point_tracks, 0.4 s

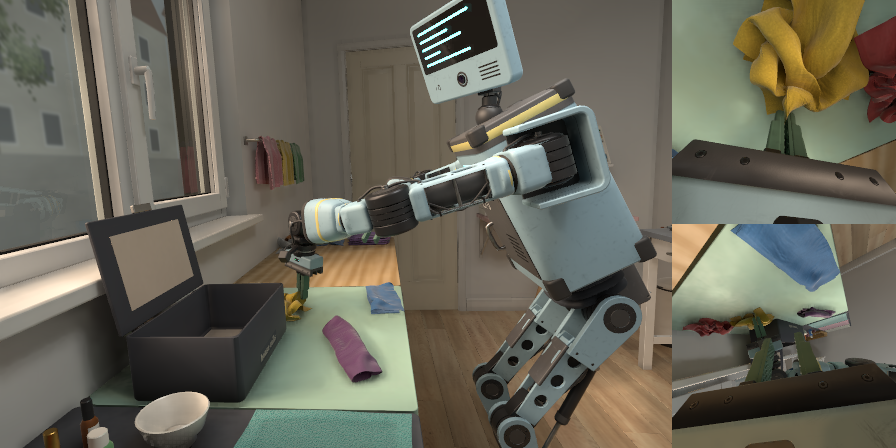R 109 45 1254, -40 69 -61, 85 2 -53, 30. L -94 198 1135, -5 97 24, -70 -20 68, 3. Base. Camera 389, -5 -99 -14
0: (382.4, 211.8, 1.328)
1: (362.7, 237.2, 1.268)
2: (377.0, 237.9, 1.241)
10: (302.8, 252.5, 1.107)
11: (299.1, 291.7, 1.143)
12: (304.3, 294.2, 1.128)
base: (0.000, 0.000, 0.000)

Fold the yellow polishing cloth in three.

0: (382.4, 211.8, 1.327)
1: (362.8, 237.2, 1.268)
2: (377.1, 237.8, 1.241)
10: (305.5, 229.8, 1.094)
11: (302.1, 270.3, 1.130)
12: (307.4, 272.5, 1.115)
